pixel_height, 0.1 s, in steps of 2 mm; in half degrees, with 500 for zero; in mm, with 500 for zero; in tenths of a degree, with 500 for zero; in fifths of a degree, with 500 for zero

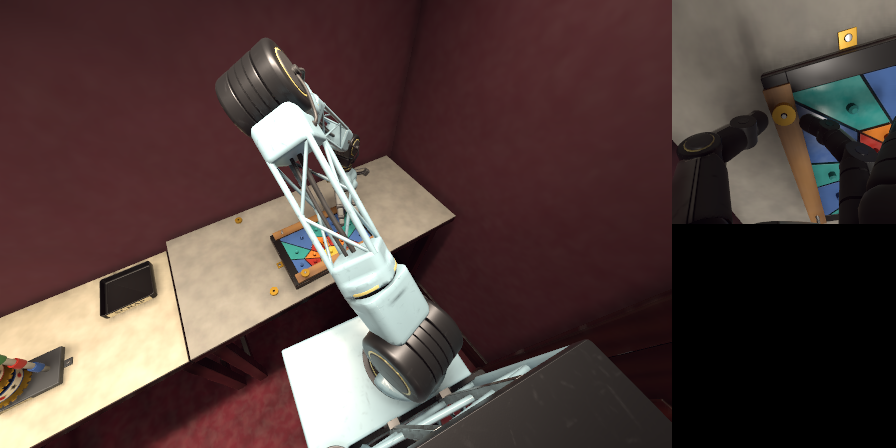R 27 779 735, 0 100 0, 20 0 -98, 36, tips 0 -31 176, 30 124 157, 0 29 178, -30 124 157. Base. Head -24 52. Camera 1704, 0 79 62, 100 0 0

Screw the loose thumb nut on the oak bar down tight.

R341200462500453500499t500500500i500500500m500499500r500501499 B500500500
